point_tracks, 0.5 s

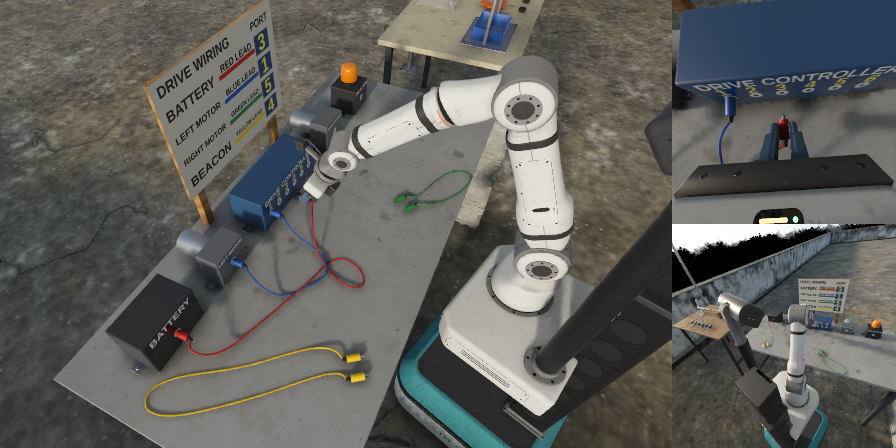R -78 -73 1101, -44 39 81, 45 -69 57, 13. Base. Camera 852, -1 -64 -77
0: (324.4, 172.9, 1.004)
1: (302.2, 199.2, 1.092)
2: (308.4, 191.0, 1.110)
base: (0.000, 0.000, 0.000)

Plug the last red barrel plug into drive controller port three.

0: (320.4, 171.3, 1.009)
1: (299.6, 196.0, 1.100)
2: (303.3, 191.1, 1.111)
base: (0.000, 0.000, 0.001)
